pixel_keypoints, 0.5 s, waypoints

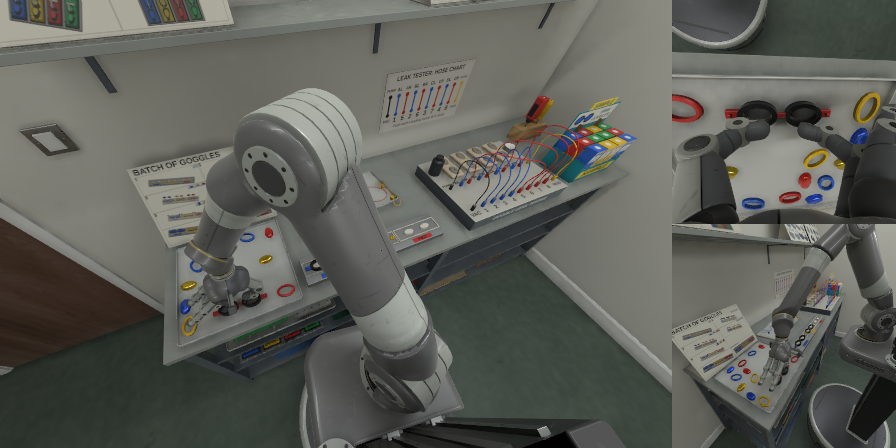R -305 234 739, -11 65 75, -92 22 -33, 33, tips 0 -30 158, 30 123 159, 0 27 160, -30 123 159. Base. Camera 1593, 0 -62 -78

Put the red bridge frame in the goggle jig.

R396589532413611530393621527t500500500i500502498m500500500r500502498 B500500500
